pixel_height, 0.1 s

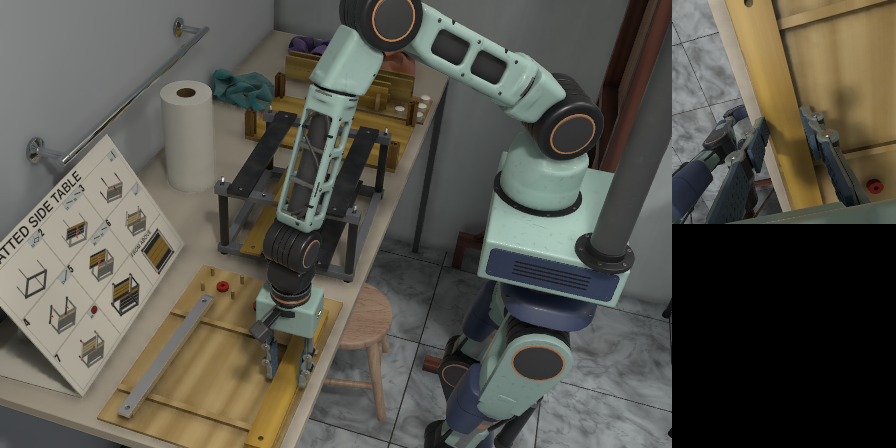R -17 1000 833, 0 100 0, -96 0 28, 43. Camera 1049, 4 63 78, 100 -7 0

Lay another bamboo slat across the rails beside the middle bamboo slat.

R287364060500500500494
